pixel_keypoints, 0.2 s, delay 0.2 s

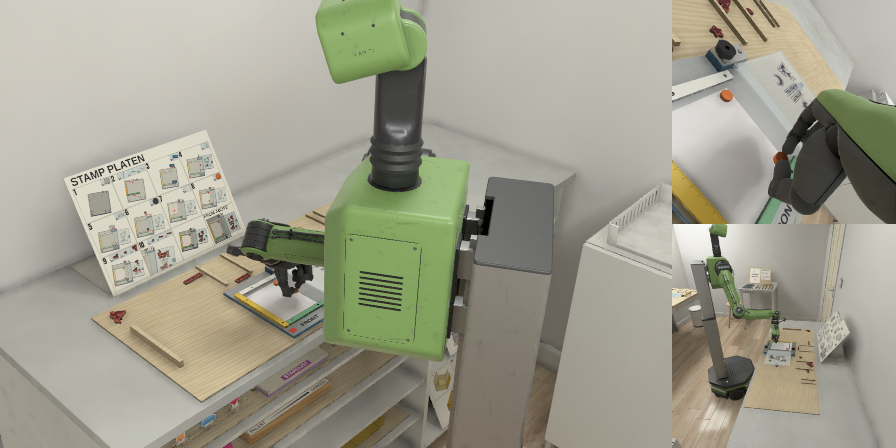R -89 156 1789, 17 88 44, 47 -46 75, 3, tips 18 33 106, 18 59 108, 7 45 63, -10 43 56. Base. Camera 1067, 2 -87 -49

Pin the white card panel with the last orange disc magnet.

R449532500458603501462597498t500504497i501495498m500500500r500500500 B500500463
